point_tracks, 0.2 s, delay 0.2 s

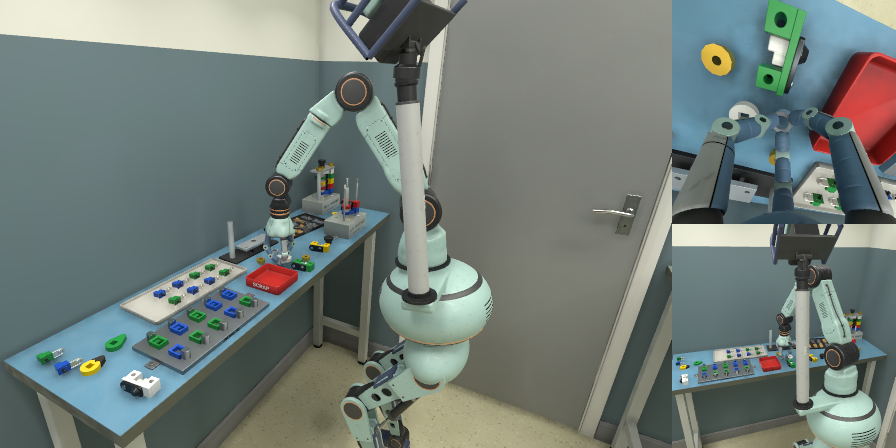R -180 114 1262, -3 93 36, -63 26 -73, 16, tips 0 -15 145, 15 6 145, -15 6 145. Base. Camera 597, 3 -93 -36
0: (279.2, 223.7, 1.219)
1: (283.9, 256.3, 1.275)
2: (275.9, 259.8, 1.249)
3: (0.000, -0.015, 0.145)
4: (0.015, 0.006, 0.145)
5: (-0.015, 0.006, 0.145)
base: (0.000, 0.000, 0.000)

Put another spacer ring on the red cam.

0: (292.4, 200.0, 1.249)
1: (295.0, 233.3, 1.300)
2: (290.7, 235.2, 1.285)
3: (0.000, -0.004, 0.139)
4: (-0.002, -0.002, 0.135)
5: (0.002, -0.002, 0.135)
